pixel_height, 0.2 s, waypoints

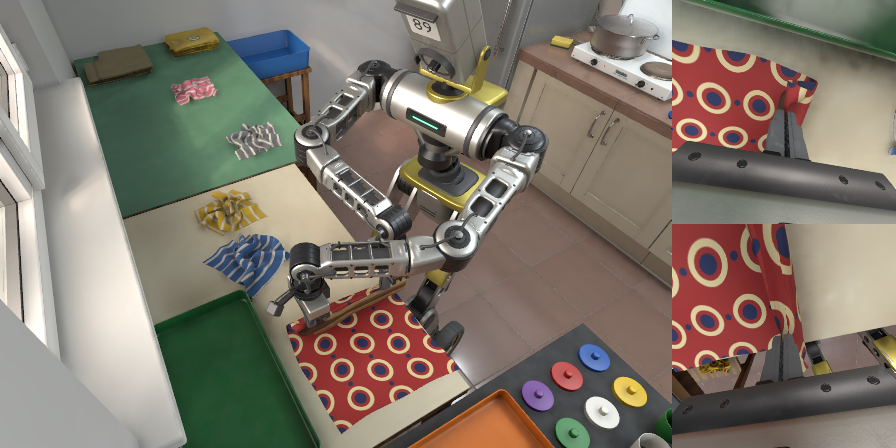R 121 850 625, 0 100 0, -49 0 87, 2. L -56 854 525, 0 100 0, -49 0 87, 2. Base. Camera 919, 0 72 70, 100 0 0

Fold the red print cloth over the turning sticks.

R384284066500500500498 L310321061500500500503 B500500500
